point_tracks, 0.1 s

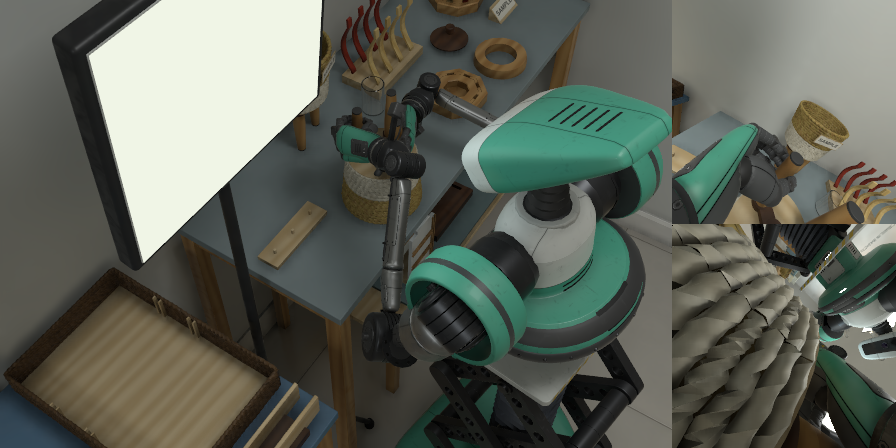R 68 -152 1787, -91 32 -25, 41 72 -56, 56, tips 63 71 105, 26 140 101, 4 146 109, -17 139 103, -38 114 94. L 42 -217 1776, 8 -45 89, 100 3 -8, 17, tips 14 -29 124, 20 -60 124, 4 -62 125, -13 -59 121, -28 -60 109. Base. Camera 1506, -4 -62 -78
0: (417.3, 134.5, 1.817)
1: (359.4, 139.3, 1.808)
2: (374.9, 163.4, 1.765)
3: (0.063, 0.071, 0.105)
4: (0.026, 0.140, 0.101)
5: (0.004, 0.146, 0.109)
6: (-0.017, 0.139, 0.103)
7: (-0.038, 0.114, 0.094)
10: (351.5, 141.1, 1.670)
11: (363.8, 120.4, 1.775)
12: (346.3, 120.1, 1.778)
13: (0.014, -0.029, 0.124)
14: (0.020, -0.060, 0.124)
15: (0.004, -0.062, 0.125)
16: (-0.013, -0.059, 0.121)
17: (-0.028, -0.060, 0.109)
base: (0.000, 0.000, 0.000)

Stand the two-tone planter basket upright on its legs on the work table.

0: (418.4, 137.2, 1.820)
1: (364.2, 149.1, 1.805)
2: (372.6, 161.8, 1.781)
3: (0.061, 0.096, 0.082)
4: (0.025, 0.116, 0.112)
5: (0.004, 0.136, 0.115)
6: (-0.017, 0.138, 0.104)
7: (-0.039, 0.118, 0.090)
10: (349.8, 140.8, 1.672)
11: (358.3, 119.9, 1.777)
12: (347.7, 119.8, 1.779)
13: (0.018, -0.060, 0.112)
14: (0.020, -0.048, 0.120)
15: (0.004, -0.054, 0.122)
16: (-0.012, -0.054, 0.120)
